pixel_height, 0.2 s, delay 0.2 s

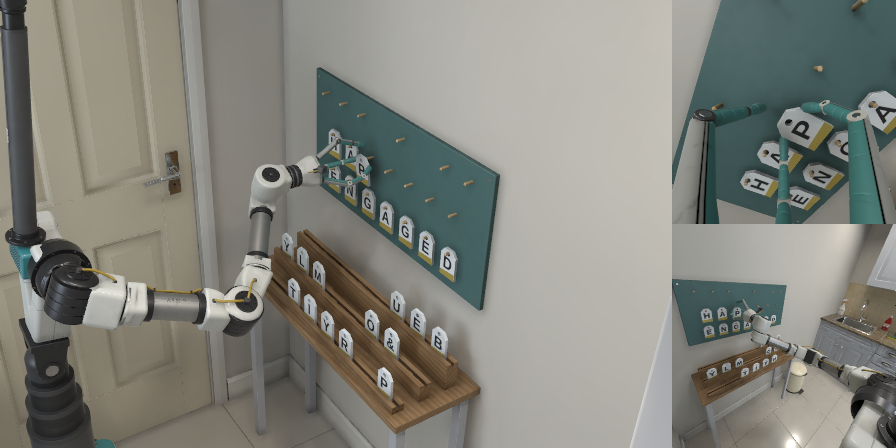R 82 1070 2089, 84 1 54, -1 100 -1, 61, tips 0 -37 199, 32 18 200, -32 18 199. Base. Camera 1536, 1 52 85, 100 -1 0

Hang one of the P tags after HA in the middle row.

R367155465500500500487t500499500i487500497m512501498 B500500500
